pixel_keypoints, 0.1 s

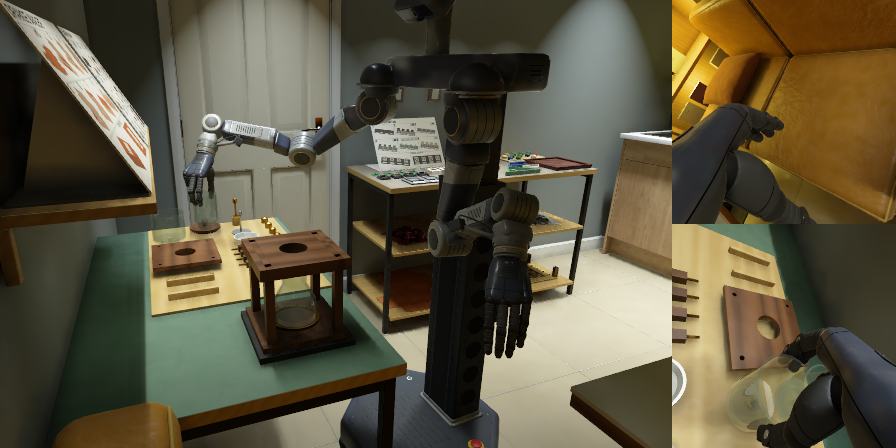R -412 -80 1488, -1 95 31, -25 30 -92, 67, tips 15 5 124, 24 87 126, 6 87 125, -10 41 57, -22 41 52. L 288 197 869, 0 95 31, 32 -29 90, 96, tips 15 12 123, 21 -106 124, 4 -106 125, -13 -107 122, -28 -104 102. Base. Camera 547, 0 -95 -32

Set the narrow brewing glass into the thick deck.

R366391479376444475365453484t501522499i499489500m500489499r499500500l500500500 L662569500 B500500500
